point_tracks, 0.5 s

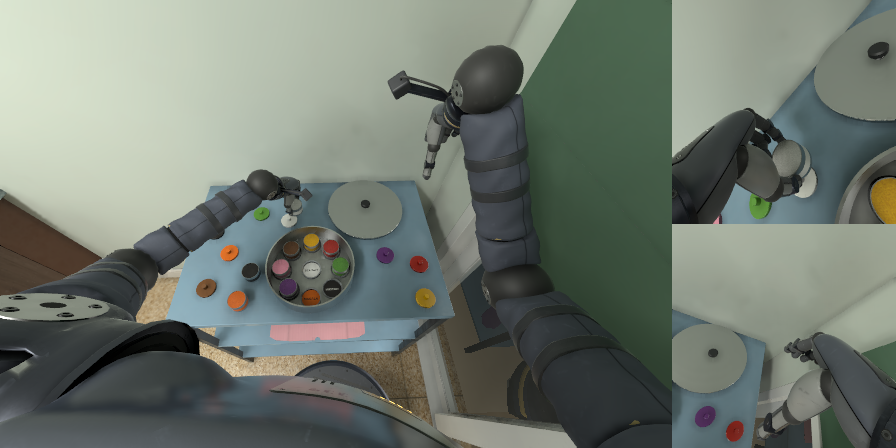R 193 -145 523, 0 57 82, 27 -79 55, 96, tips 15 -12 123, 21 106 124, 4 106 125, -13 107 122, -28 104 102. L -136 -63 816, -1 56 83, -25 80 -55, 29, tips 15 -16 124, 15 -75 125, 6 -44 64, -10 -41 57, -21 -40 52. Base. Camera 719, 0 -57 -82
0: (450.1, 96.0, 0.424)
1: (426.4, 172.0, 0.491)
2: (430.2, 136.2, 0.555)
3: (0.015, -0.012, 0.123)
4: (0.021, 0.106, 0.124)
5: (0.004, 0.106, 0.125)
6: (-0.013, 0.107, 0.122)
7: (-0.028, 0.104, 0.102)
10: (287.6, 177.0, 0.717)
11: (290.4, 209.3, 0.802)
12: (295.6, 197.9, 0.829)
13: (0.015, -0.016, 0.124)
14: (0.015, -0.075, 0.125)
15: (0.006, -0.044, 0.064)
16: (-0.010, -0.041, 0.057)
17: (-0.021, -0.040, 0.052)
base: (0.000, 0.000, 0.000)

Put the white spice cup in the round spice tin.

0: (450.1, 96.1, 0.424)
1: (426.4, 172.1, 0.491)
2: (430.2, 136.2, 0.555)
10: (295.1, 199.5, 0.631)
11: (296.7, 230.4, 0.722)
12: (304.0, 222.5, 0.738)
13: (0.016, -0.033, 0.121)
14: (0.017, -0.057, 0.122)
15: (0.006, -0.045, 0.063)
16: (-0.010, -0.042, 0.056)
17: (-0.022, -0.042, 0.050)
